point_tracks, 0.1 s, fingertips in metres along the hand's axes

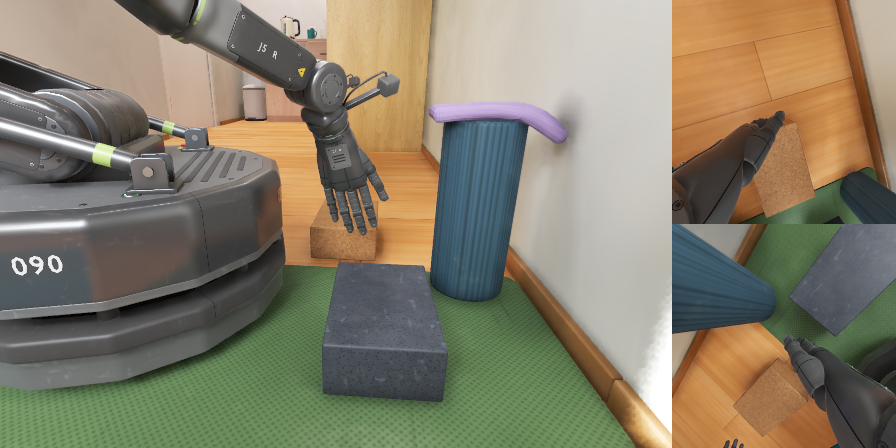R 43 -93 721, 20 3 98, 19 98 -7, 30, tips 55 104 74, 26 143 97, 4 153 102, -18 145 97, -39 122 87. L 45 -173 971, 40 73 -55, -7 -57 -82, 28, tips 56 -104 75, 26 -139 102, 5 -154 102, -18 -145 98, -40 -125 83. Camera 372, 0 -94 -34
0: (347.3, 162.1, 0.604)
1: (355.3, 161.4, 0.723)
2: (360.4, 186.8, 0.720)
3 thumb: (0.055, 0.104, 0.074)
4 index: (0.026, 0.143, 0.097)
5 middle: (0.004, 0.153, 0.102)
6 ring: (-0.018, 0.145, 0.097)
7 little: (-0.039, 0.122, 0.087)
10: (334.0, 127.4, 1.038)
11: (352.3, 148.5, 0.952)
12: (353.0, 161.9, 0.991)
13 thumb: (0.056, -0.104, 0.075)
14 index: (0.026, -0.139, 0.102)
15 middle: (0.005, -0.154, 0.102)
16 ring: (-0.018, -0.145, 0.098)
17 little: (-0.040, -0.125, 0.083)

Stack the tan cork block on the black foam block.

0: (340.0, 163.3, 0.643)
1: (348.5, 162.2, 0.762)
2: (353.0, 186.1, 0.759)
3 thumb: (0.055, 0.104, 0.075)
4 index: (0.027, 0.143, 0.097)
5 middle: (0.004, 0.154, 0.102)
6 ring: (-0.018, 0.145, 0.098)
7 little: (-0.040, 0.124, 0.084)
10: (334.4, 130.7, 1.047)
11: (347.0, 152.0, 0.957)
12: (350.2, 165.2, 0.995)
13 thumb: (0.056, -0.104, 0.074)
14 index: (0.026, -0.144, 0.097)
15 middle: (0.005, -0.153, 0.102)
16 ring: (-0.018, -0.144, 0.098)
